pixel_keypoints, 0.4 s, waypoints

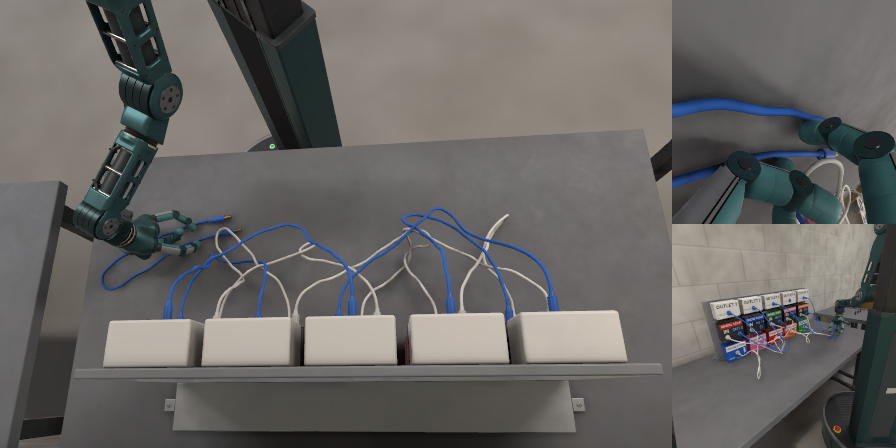R -344 33 1128, 69 5 72, 66 -45 -60, 34, tips 0 29 106, 20 11 152, -21 12 153. Base. Camera 1799, -11 -32 -94

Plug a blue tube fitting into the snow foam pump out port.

R301495497344506500356488496t500500501i504502502m503498499 B500500499
